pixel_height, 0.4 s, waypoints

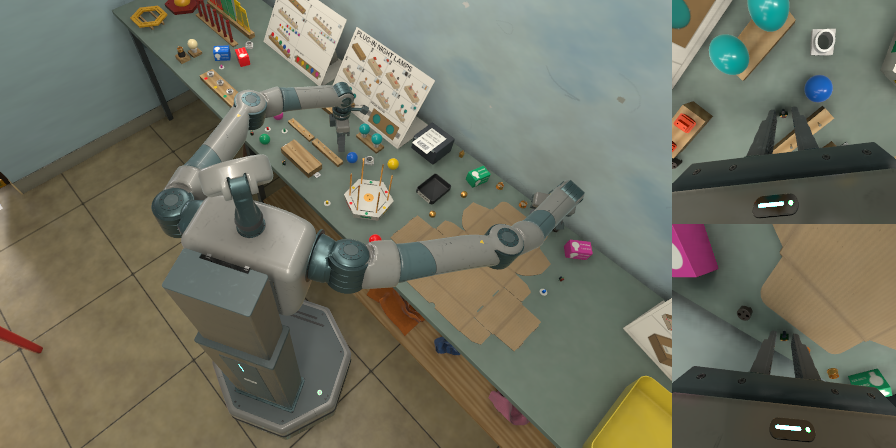R 742 1340 860, 9 94 32, -96 0 28, 28. L 29 1338 1184, 0 100 0, 10 0 -99, 29. Base. Camera 1364, 1 85 52, 100 -1 0

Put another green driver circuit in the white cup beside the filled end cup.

R537213027500500500472 L340144027500500500471 B500500500
